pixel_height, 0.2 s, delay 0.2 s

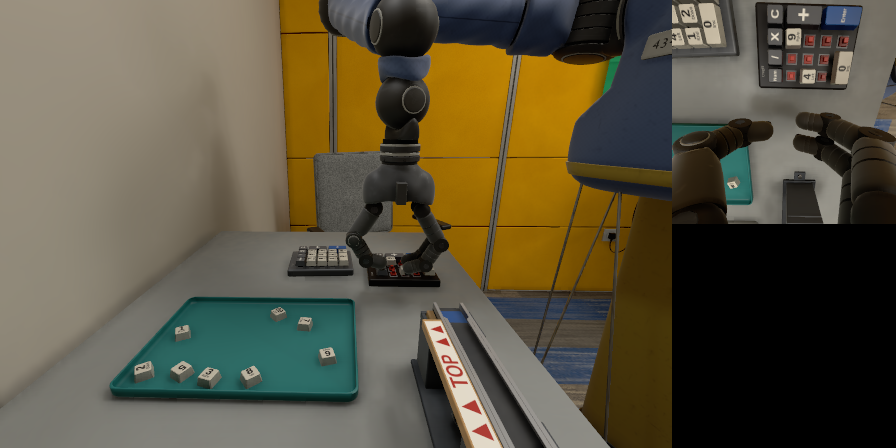R 97 227 490, 0 100 0, 100 0 -8, 24, tips 0 -24 158, 15 23 160, -15 22 160. Base. Camera 286, 0 29 96, 100 1 0

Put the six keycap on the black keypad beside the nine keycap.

R362290066500485501501t500500500i500500500m500500500 B500500500
